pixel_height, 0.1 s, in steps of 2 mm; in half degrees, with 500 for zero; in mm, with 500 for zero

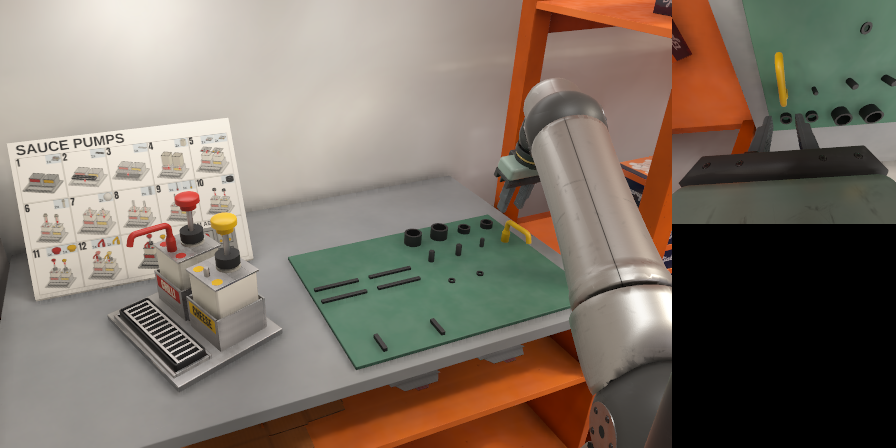R 367 558 1096, -10 96 27, -93 0 -37, 32. Camera 1458, 0 48 88, 100 1 0

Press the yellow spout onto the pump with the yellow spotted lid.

R509208445500500500500
